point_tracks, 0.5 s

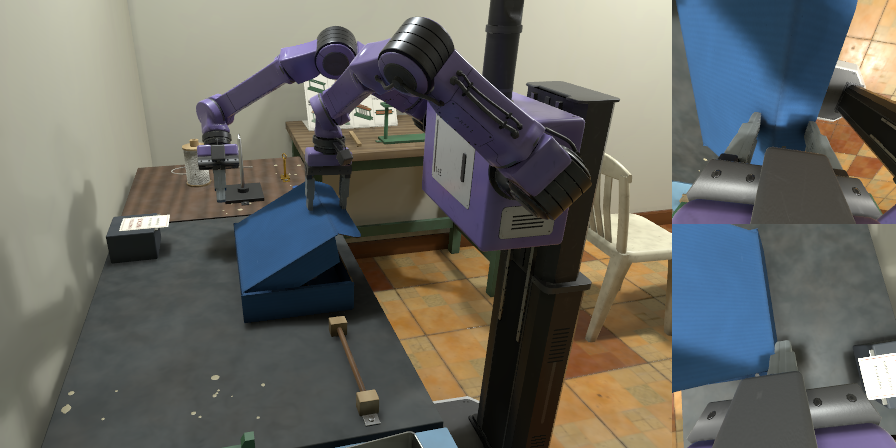R -273 -65 1269, 10 98 -14, -98 7 -21, 0. L -21 -47 1189, -4 91 40, 98 -4 21, 64. Base. Camera 626, 0 -91 -42
0: (216.6, 147.1, 1.286)
1: (224.4, 195.5, 1.272)
2: (215.8, 196.0, 1.267)
10: (327.5, 149.8, 1.141)
11: (343.9, 201.2, 1.198)
12: (306.8, 202.6, 1.181)
base: (0.000, 0.000, 0.000)

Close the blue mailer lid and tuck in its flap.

0: (217.9, 184.9, 1.202)
1: (226.7, 237.5, 1.193)
2: (217.6, 238.3, 1.189)
10: (327.6, 150.0, 1.141)
11: (343.9, 201.5, 1.198)
12: (306.9, 202.8, 1.181)
